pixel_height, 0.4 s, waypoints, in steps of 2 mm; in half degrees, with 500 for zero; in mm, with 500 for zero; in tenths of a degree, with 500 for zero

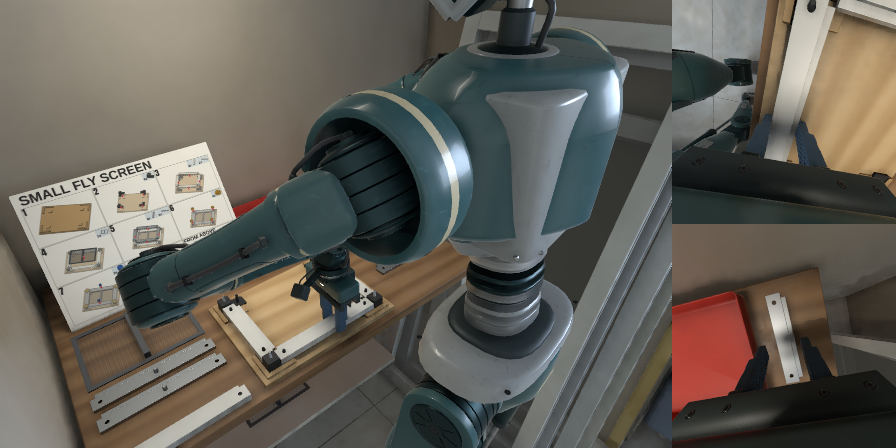R -31 587 1171, -16 97 21, 80 0 61, 45. L -29 627 619, 0 100 0, -61 0 79, 33. Base. Camera 1479, -2 54 84, 100 4 0

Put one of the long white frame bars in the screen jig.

R332177446 L333320424500500500514
